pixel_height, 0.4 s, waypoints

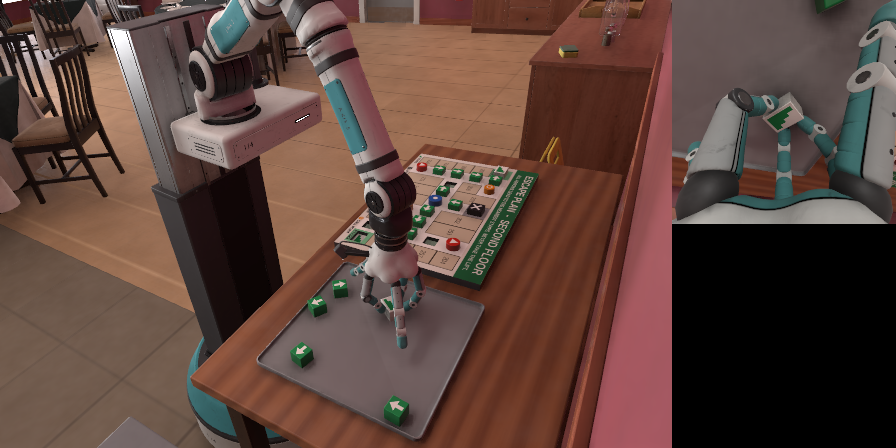R 56 658 694, 0 100 0, 93 0 36, 34, tips 0 -24 146, 110 -35 132, 15 21 146, -15 21 146, -113 -37 129. Base. Camera 689, -5 55 83, 100 9 0

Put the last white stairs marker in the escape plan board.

R392296047500500500483t500506498i500499500m496495498r503495498l504501504 B500500500
